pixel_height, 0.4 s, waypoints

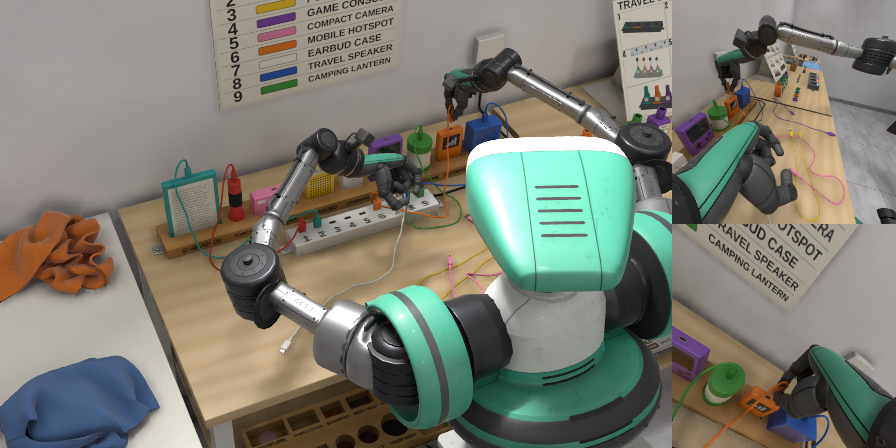R 259 1178 1658, -8 99 9, -40 -11 91, 0, tips 15 37 124, 16 55 126, 6 45 63, -10 43 56, -22 41 51. L 152 1155 1334, 57 71 -41, -59 1 -81, 10, tips 17 -29 106, 17 -65 108, 7 -43 74, -10 -40 66, -22 -39 60. Base. Camera 1324, 0 67 74, 100 -1 0

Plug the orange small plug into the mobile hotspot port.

R451112143502500502501t501511497i502488496m500500500r500500500l500500501 L412201169t500501500i500500500m500500500r500500500l500500500 B500500500
